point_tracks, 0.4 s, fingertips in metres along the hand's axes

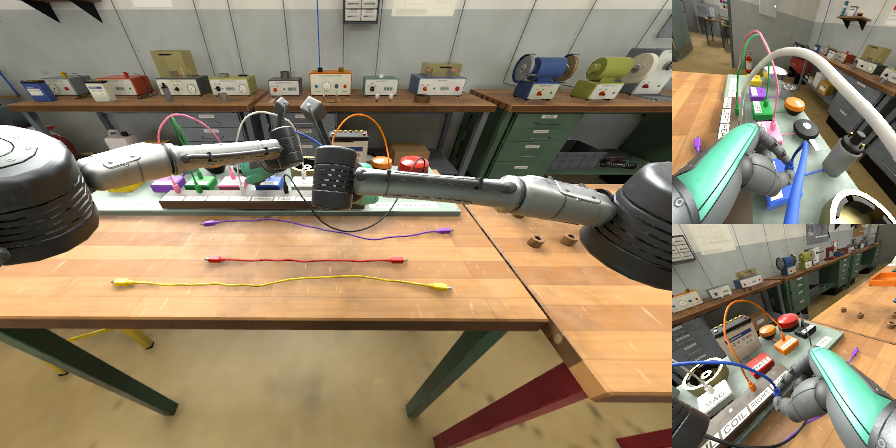R 12 -78 487, -37 11 92, 87 -32 38, 2, tips 12 32 125, 16 54 126, 7 44 67, -10 41 60, -22 41 54. L -196 -150 633, 2 6 100, 100 -1 -2, 1, tips 14 -35 125, 16 -58 126, 6 -44 67, -10 -41 60, -21 -40 54. Base. Head 0 27. Camera 1222, 0 -77 -64
0: (368.0, 168.1, 0.377)
1: (336.0, 188.2, 0.483)
2: (344.6, 185.7, 0.492)
3 thumb: (0.012, 0.032, 0.125)
4 index: (0.016, 0.054, 0.126)
5 middle: (0.007, 0.044, 0.067)
6 ring: (-0.010, 0.041, 0.060)
7 little: (-0.022, 0.041, 0.054)
10: (248.6, 154.3, 0.513)
11: (269.4, 169.7, 0.633)
12: (262.2, 169.8, 0.633)
13 thumb: (0.014, -0.035, 0.125)
14 index: (0.016, -0.058, 0.126)
15 middle: (0.006, -0.044, 0.067)
16 ring: (-0.010, -0.041, 0.060)
17 little: (-0.021, -0.040, 0.054)
base: (0.000, 0.000, 0.000)
head: (0.001, 0.471)

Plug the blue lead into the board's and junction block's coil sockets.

0: (367.9, 168.1, 0.377)
1: (336.3, 188.1, 0.484)
2: (344.2, 185.8, 0.491)
3 thumb: (0.014, 0.039, 0.123)
4 index: (0.017, 0.047, 0.124)
6 ring: (-0.010, 0.042, 0.059)
7 little: (-0.021, 0.040, 0.054)
10: (249.4, 156.5, 0.517)
11: (270.0, 171.6, 0.637)
12: (262.9, 171.8, 0.637)
13 thumb: (0.015, -0.040, 0.124)
14 index: (0.017, -0.052, 0.124)
16 ring: (-0.010, -0.042, 0.059)
